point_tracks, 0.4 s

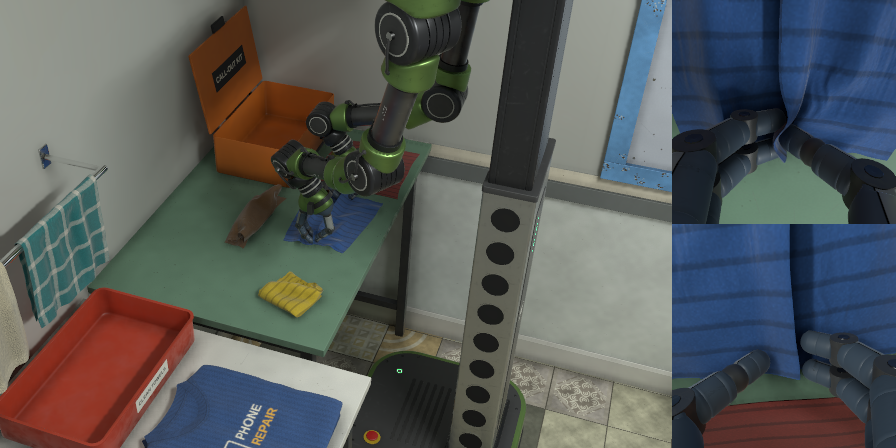R 25 -84 2403, -2 79 61, -93 -24 28, 22, tips 0 -19 142, 12 20 145, -12 20 145. L -55 34 2247, -4 79 61, 93 25 -27, 0, tips 0 5 142, 12 -7 144, -12 -7 144. Base. Camera 1401, 1 -80 -60
0: (345.4, 156.7, 2.330)
1: (351.2, 194.6, 2.397)
2: (337.1, 191.1, 2.409)
3: (0.000, -0.019, 0.142)
4: (0.012, 0.020, 0.145)
5: (-0.012, 0.020, 0.145)
10: (314.9, 198.9, 2.174)
11: (317.5, 237.1, 2.244)
12: (310.4, 235.1, 2.250)
13: (0.000, 0.005, 0.142)
14: (0.012, -0.007, 0.144)
15: (-0.012, -0.007, 0.144)
base: (0.000, 0.000, 0.000)

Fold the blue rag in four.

0: (345.6, 157.5, 2.331)
1: (347.3, 194.4, 2.402)
2: (340.6, 192.6, 2.407)
3: (0.000, -0.008, 0.141)
4: (0.012, 0.010, 0.143)
5: (-0.012, 0.010, 0.143)
10: (315.1, 200.4, 2.176)
11: (317.8, 238.6, 2.246)
12: (310.7, 236.6, 2.252)
13: (0.000, -0.013, 0.132)
14: (0.012, 0.007, 0.138)
15: (-0.012, 0.009, 0.137)
